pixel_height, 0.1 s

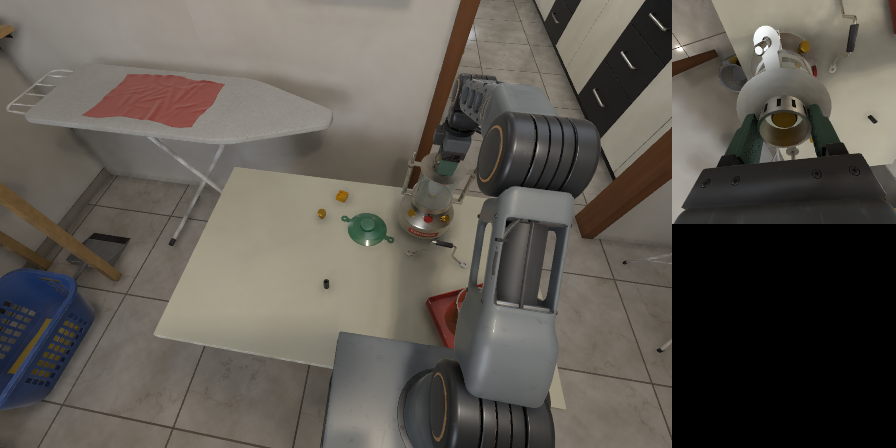R 279 562 576, 0 100 0, -22 0 -98, 57. Base. Camera 812, 0 83 56, 100 0 0

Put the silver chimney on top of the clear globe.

R445162246500500500490 B500500500
